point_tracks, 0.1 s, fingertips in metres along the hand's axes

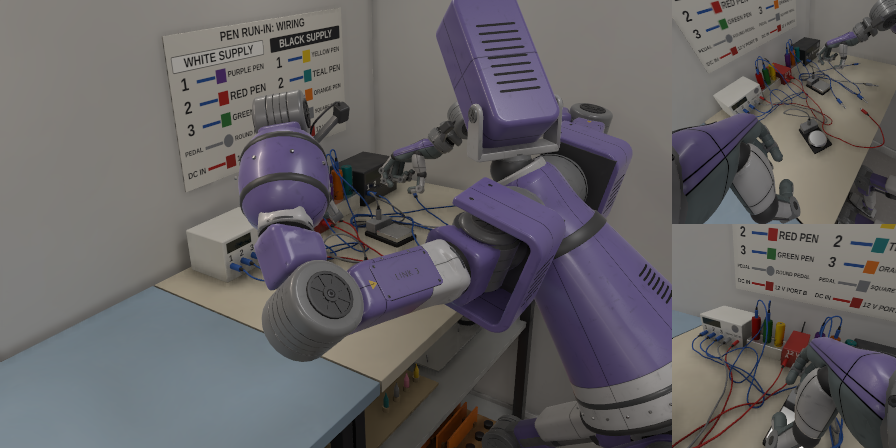R 143 -75 1467, -27 96 7, -82 -26 51, 25, tips 16 16 108, 17 70 108, 6 44 74, -10 40 66. L -6 -3 1026, 47 84 27, 33 12 -94, 15, tips 17 -26 107, 17 -68 108, 6 -44 74, -10 -40 66. Base. Camera 1456, -5 -92 -40
0: (411.4, 140.4, 1.459)
1: (405.6, 193.0, 1.456)
2: (388.5, 188.3, 1.479)
3 thumb: (0.016, 0.016, 0.108)
4 index: (0.017, 0.070, 0.108)
5 middle: (0.006, 0.044, 0.074)
6 ring: (-0.010, 0.040, 0.066)
10: (295.6, 156.4, 0.993)
11: (335.2, 222.2, 1.009)
12: (328.1, 219.6, 1.042)
13 thumb: (0.017, -0.026, 0.107)
14 index: (0.017, -0.068, 0.108)
15 middle: (0.006, -0.044, 0.074)
16 ring: (-0.010, -0.040, 0.066)
base: (0.000, 0.000, 0.000)

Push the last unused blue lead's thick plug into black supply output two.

0: (410.3, 145.2, 1.461)
1: (408.9, 197.7, 1.459)
2: (394.4, 195.5, 1.471)
3 thumb: (0.017, 0.026, 0.107)
4 index: (0.018, 0.067, 0.108)
10: (295.5, 156.4, 0.993)
11: (335.1, 222.2, 1.009)
12: (328.0, 219.7, 1.042)
13 thumb: (0.017, -0.025, 0.107)
